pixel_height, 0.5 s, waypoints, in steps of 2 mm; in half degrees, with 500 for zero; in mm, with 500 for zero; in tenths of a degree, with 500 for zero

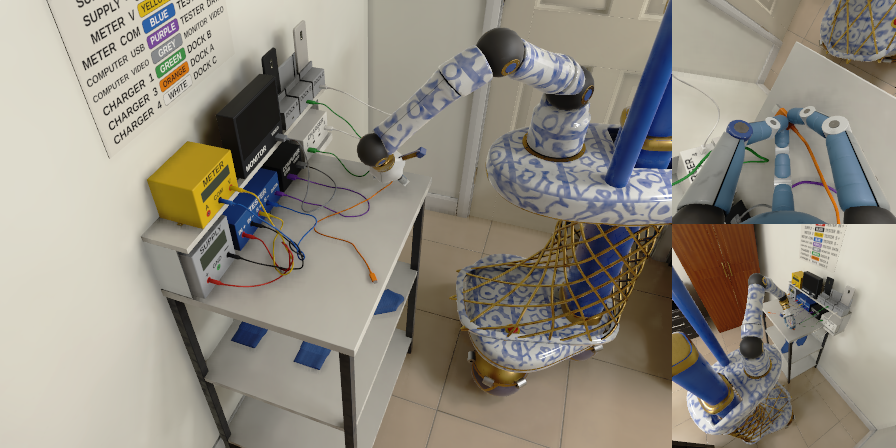R 119 881 1162, 26 74 62, -29 67 -68, 6, tips 0 -3 144, 14 5 146, -14 5 146. Base. Camera 1749, -3 67 74, 100 4 0

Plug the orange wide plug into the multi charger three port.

R393165438496449503494t500500501i491499496m510499496 B500500500
